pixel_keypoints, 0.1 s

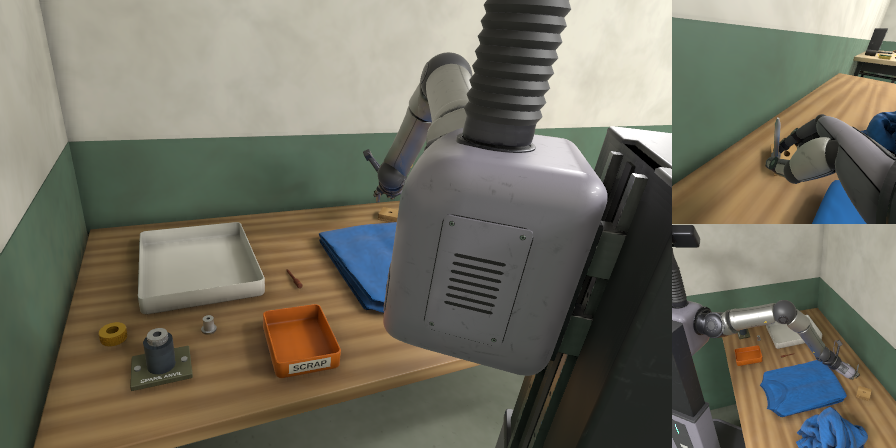R 124 -86 1222, -47 37 80, 80 -21 57, 1, tips 14 30 104, 14 49 105, 5 38 53, -8 36 47. Base. Camera 526, 7 -90 -43

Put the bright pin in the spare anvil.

R555422465526454463530453460t501511497i501489496m500500500r500500500 B500500500
